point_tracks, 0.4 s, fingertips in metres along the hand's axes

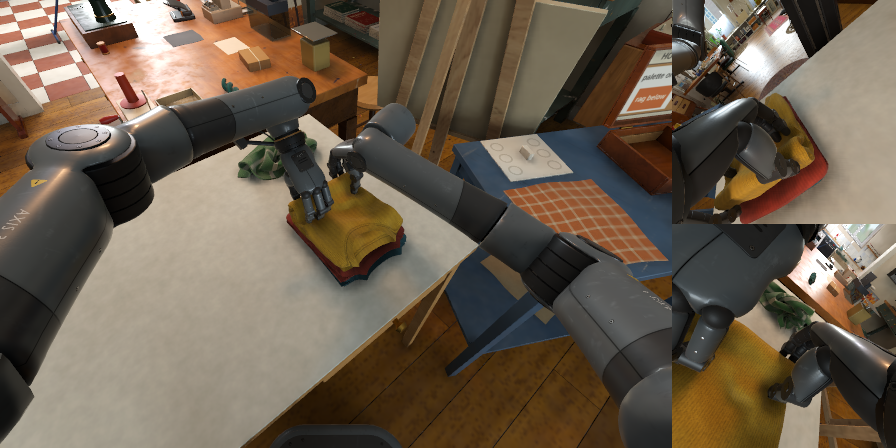R 24 -104 757, 1 63 78, -60 -61 51, 44, tips 17 16 124, 26 76 125, 6 76 125, -15 77 122. L -70 -37 704, -1 61 79, -61 -63 48, 42, tips 17 -17 124, 26 -75 126, 6 -75 125, -15 -74 122. Base. Head 0 52. Camera 1354, 0 -62 -79
0: (345.3, 138.6, 0.664)
1: (353.0, 187.5, 0.741)
2: (336.7, 173.2, 0.773)
3 thumb: (0.017, 0.016, 0.124)
4 index: (0.026, 0.076, 0.125)
5 middle: (0.006, 0.076, 0.125)
6 ring: (-0.015, 0.077, 0.122)
10: (299.6, 166.3, 0.609)
11: (296.4, 198.5, 0.719)
12: (311.9, 215.1, 0.689)
13 thumb: (0.017, -0.017, 0.124)
14 index: (0.026, -0.075, 0.126)
15 middle: (0.006, -0.075, 0.125)
16 ring: (-0.015, -0.074, 0.122)
base: (0.000, 0.000, 0.000)
head: (-0.001, 0.906)

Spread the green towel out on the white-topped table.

0: (343.7, 137.2, 0.666)
1: (352.4, 186.8, 0.741)
2: (334.6, 171.2, 0.777)
3 thumb: (0.017, 0.014, 0.124)
4 index: (0.027, 0.080, 0.125)
5 middle: (0.006, 0.080, 0.125)
6 ring: (-0.016, 0.080, 0.121)
10: (298.2, 164.7, 0.611)
11: (294.3, 196.0, 0.723)
12: (311.7, 214.6, 0.689)
13 thumb: (0.017, -0.014, 0.124)
14 index: (0.027, -0.081, 0.125)
15 middle: (0.006, -0.080, 0.124)
16 ring: (-0.016, -0.080, 0.121)
head: (0.001, 0.906)
